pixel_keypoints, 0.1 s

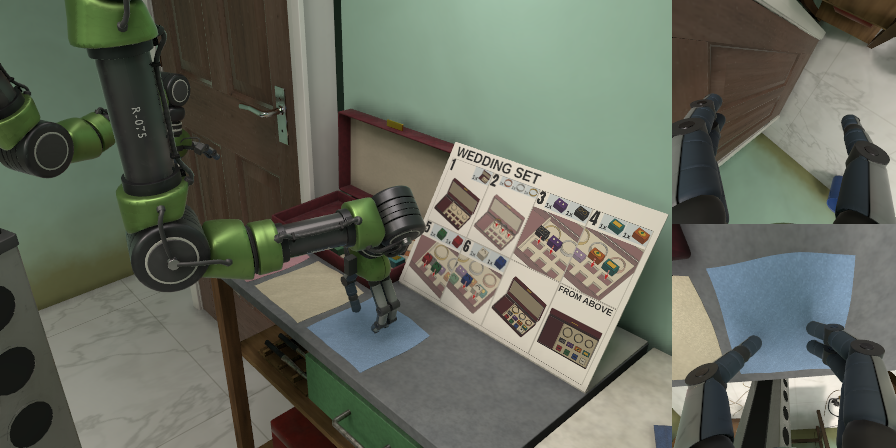R 58 160 1118, 4 88 47, 61 35 -71, 49, tips 0 -34 145, 12 33 147, -12 33 147. L -340 -115 1524, 27 57 78, -43 79 -43, 126, tips 0 75 145, 12 -74 147, -12 -74 147. Camera 1514, -4 -88 -47

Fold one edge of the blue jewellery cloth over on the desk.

R530551503519622504545651501t500499500i500501500m500501500 L337379500344463500376395500
